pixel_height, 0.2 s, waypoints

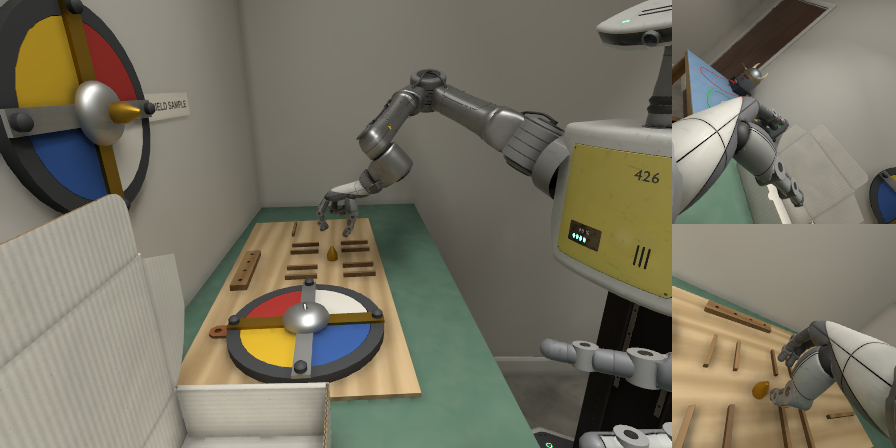R -18 353 939, -22 97 5, -89 -22 40, 45, tips 14 20 134, 25 81 135, 7 81 135, -11 44 71. L 157 202 205, -94 -2 33, 33 9 94, 104, tips 9 10 133, 25 -112 135, 6 -113 135, -11 -113 131. Base. Camera 452, -1 34 94, 100 4 0

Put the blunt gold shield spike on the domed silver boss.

R331245049497500486501t500500500i500499500m500500500r500500499 L576390249 B500500500
